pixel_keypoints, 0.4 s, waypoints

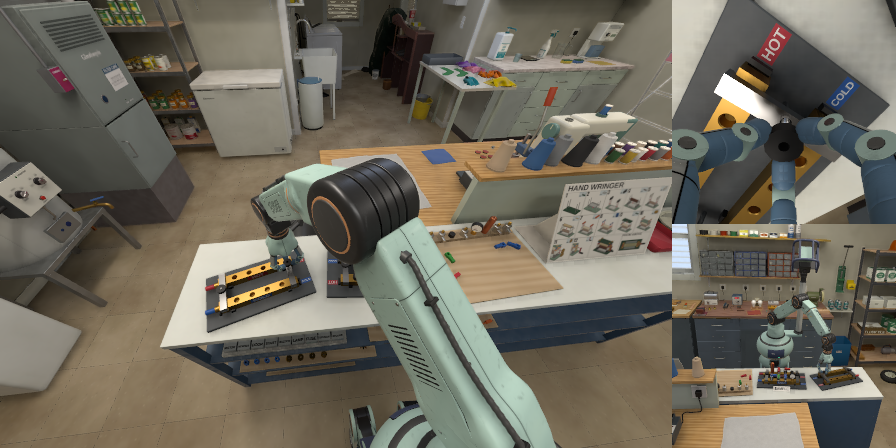R -161 125 740, 0 68 73, 45 66 -61, 22, tips 0 -19 146, 17 9 145, -17 9 145. Base. Head -6 47. Camera 715, 0 -68 -73

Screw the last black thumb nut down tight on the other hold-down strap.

R444523503450552496452561508t500517492i480488487m522489487 B500500500 E499500
